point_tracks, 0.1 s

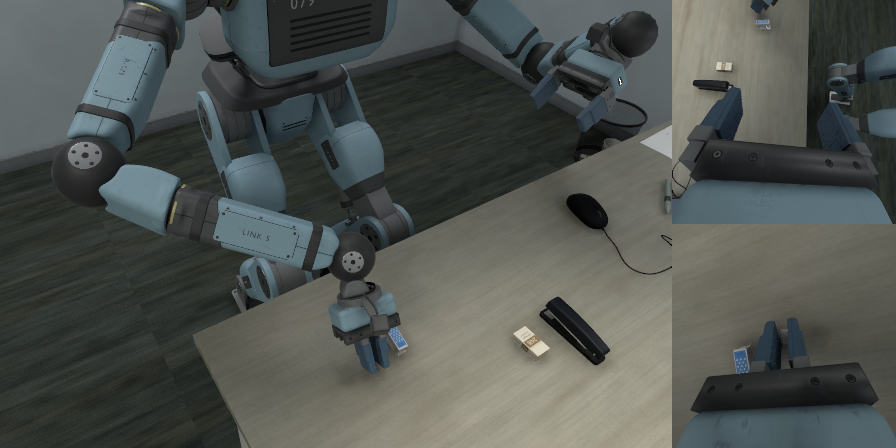R 61 216 832, 22 96 17, -90 27 -35, 12. L 396 -203 921, -68 73 8, -48 -53 69, 94. Camera 751, 3 -74 -67
0: (356.8, 288.2, 0.811)
1: (382.0, 355.2, 0.838)
2: (364.2, 362.6, 0.826)
10: (609.2, 56.6, 0.912)
11: (535.5, 95.9, 0.960)
12: (586.3, 120.4, 0.881)

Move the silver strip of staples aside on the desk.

0: (351.4, 291.4, 0.815)
1: (377.6, 357.1, 0.843)
2: (362.0, 364.6, 0.831)
10: (609.3, 56.7, 0.912)
11: (535.6, 96.0, 0.960)
12: (586.4, 120.6, 0.881)
